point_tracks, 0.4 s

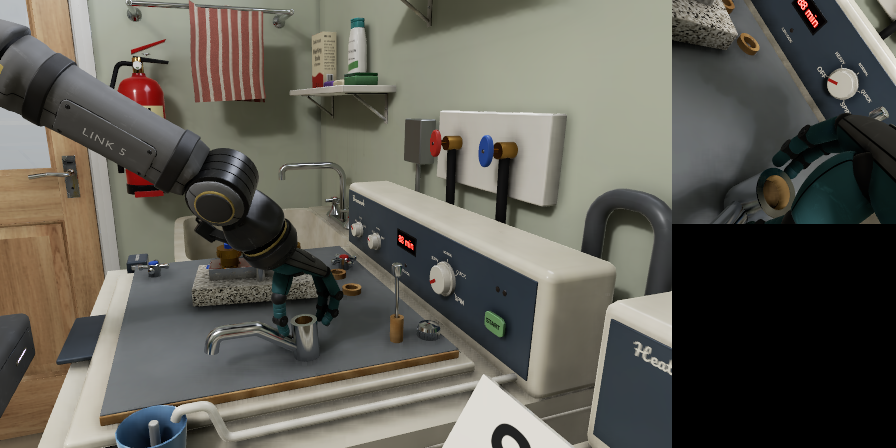R -40 125 605, 0 97 25, 79 -15 60, 47, tips 13 10 105, 20 69 105, 6 69 105. Base. Camera 335, 0 -97 -25
0: (301.7, 230.4, 0.575)
1: (281.5, 328.1, 0.585)
2: (324.3, 313.6, 0.625)
3: (0.013, 0.010, 0.105)
4: (0.020, 0.069, 0.105)
5: (0.006, 0.069, 0.105)
base: (0.000, 0.000, 0.000)

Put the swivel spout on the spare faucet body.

0: (301.7, 230.0, 0.574)
1: (286.2, 326.2, 0.588)
2: (320.1, 314.8, 0.619)
3: (0.013, 0.017, 0.105)
4: (0.020, 0.060, 0.105)
5: (0.006, 0.060, 0.105)
